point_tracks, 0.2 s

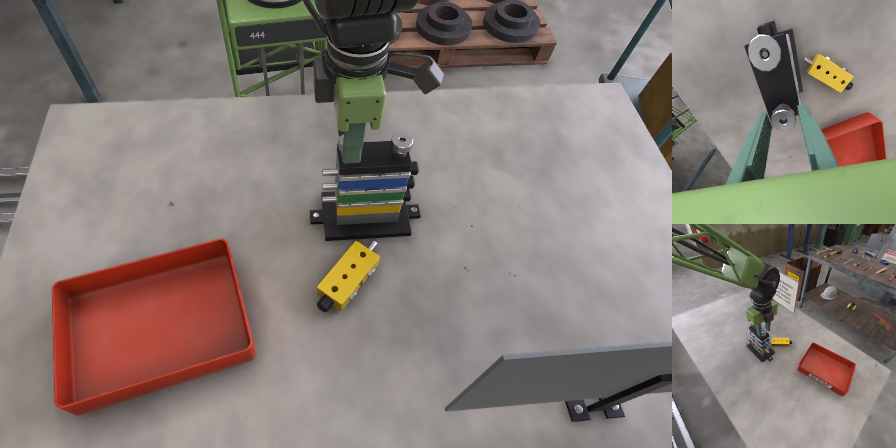R 17 -100 618, -3 53 85, 11 84 -53, 35. Base. Camera 638, 3 -53 -85
0: (354.3, 71.8, 0.517)
1: (345.5, 130.0, 0.633)
2: (350.7, 162.3, 0.603)
base: (0.000, 0.000, 0.000)

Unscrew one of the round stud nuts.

0: (354.4, 71.2, 0.516)
1: (352.9, 130.1, 0.632)
2: (343.0, 161.2, 0.603)
